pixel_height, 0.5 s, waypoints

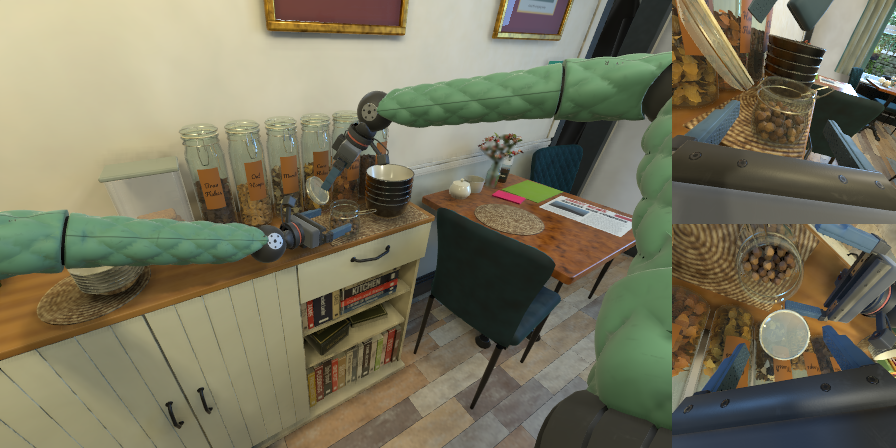R -9 293 728, -49 86 16, -29 1 -96, 97. L -12 398 680, 71 10 70, 70 0 -71, 110. Camera 462, 0 52 86, 100 0 0

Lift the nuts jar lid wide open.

R364170200500500500500 L311219086493509507500
